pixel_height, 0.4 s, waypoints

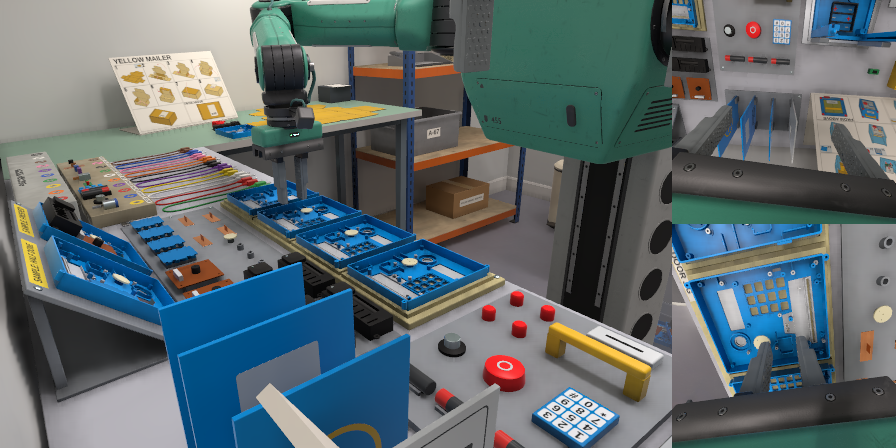R -88 259 803, 0 100 0, -83 0 -56, 27. L 107 14 246, 0 100 0, 47 0 -88, 110. Camera 307, -2 37 93, 100 5 0

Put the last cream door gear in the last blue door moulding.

R231212043500499500500 L559051293
